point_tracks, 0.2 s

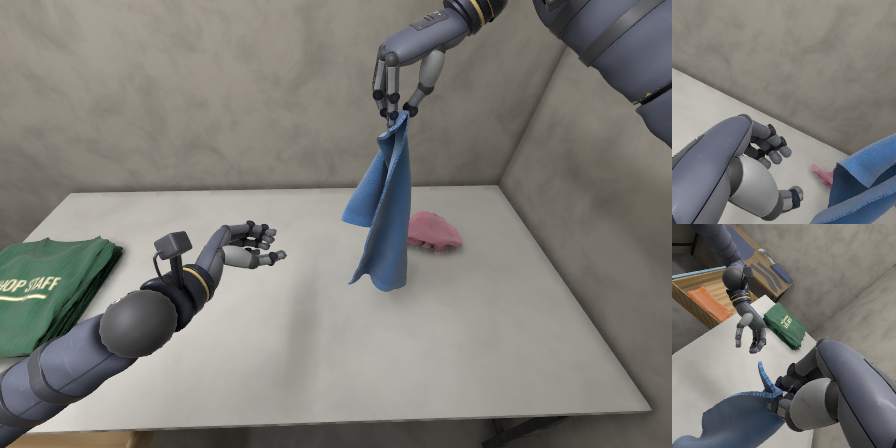R 86 -157 427, -14 72 68, -98 2 -21, 0, tips 18 35 125, 22 51 126, 3 46 125, -13 47 122, -27 49 110. L -110 36 505, 80 0 60, 47 62 -63, 36, tips 15 -22 124, 21 -72 125, 4 -72 125, -13 -72 122, -28 -75 109. Base. Head 0 45. Camera 1494, 0 -71 -71
0: (421.5, 18.9, 0.345)
1: (400.0, 116.9, 0.429)
2: (387.3, 116.1, 0.425)
3: (0.018, 0.035, 0.125)
4: (0.022, 0.051, 0.126)
5: (0.003, 0.046, 0.125)
6: (-0.013, 0.047, 0.122)
7: (-0.027, 0.049, 0.110)
10: (197.2, 247.0, 0.433)
11: (277.5, 254.8, 0.488)
12: (266.9, 233.4, 0.523)
13: (0.015, -0.022, 0.124)
14: (0.021, -0.072, 0.125)
15: (0.004, -0.072, 0.125)
16: (-0.013, -0.072, 0.122)
17: (-0.028, -0.075, 0.109)
base: (0.000, 0.000, 0.000)
head: (-0.001, 0.785)

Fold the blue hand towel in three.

0: (421.1, 19.0, 0.346)
1: (399.9, 116.9, 0.430)
2: (387.4, 116.3, 0.425)
3: (0.019, 0.069, 0.109)
4: (0.019, 0.032, 0.116)
5: (0.005, 0.038, 0.121)
6: (-0.013, 0.046, 0.122)
7: (-0.028, 0.050, 0.110)
10: (197.2, 247.2, 0.433)
11: (277.5, 255.0, 0.487)
12: (267.0, 233.6, 0.522)
14: (0.021, -0.073, 0.125)
